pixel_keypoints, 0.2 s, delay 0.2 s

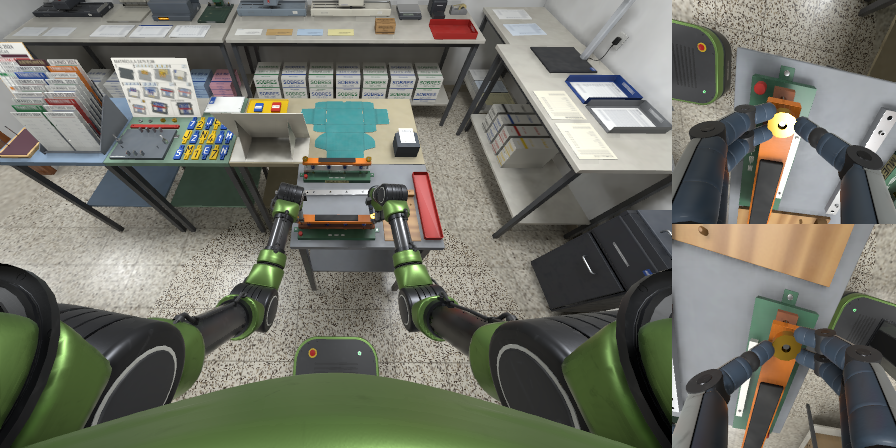R 153 -36 986, 0 50 87, 35 81 -47, 18, tips 0 -17 145, 12 18 146, -12 17 146. L -150 -37 987, 0 50 87, -11 -86 50, 17, tips 0 18 145, 12 -16 147, -12 -17 146. Base. Camera 961, 0 -50 -87

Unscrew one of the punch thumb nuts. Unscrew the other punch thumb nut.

R540460500534483495538488505t500511496i500490497m500491497 L458459499462482495464488504t500486494i500512496m500511496 B500500500
